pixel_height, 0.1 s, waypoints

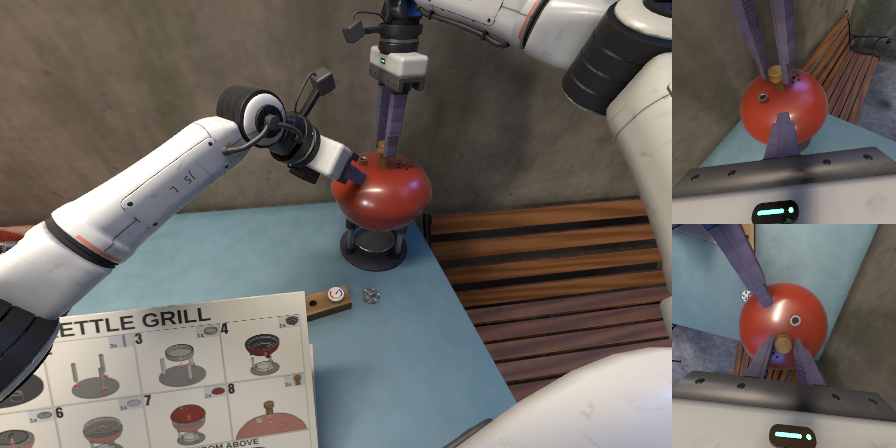R 101 231 526, 0 100 1, -26 -1 96, 36. L 44 267 463, 55 63 55, 71 0 -70, 0. Base. Head -27 40. Camera 516, 0 64 77, 100 0 0

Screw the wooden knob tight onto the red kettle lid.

R385145284499470500500 L357180238498500501500 B499500500 E500500
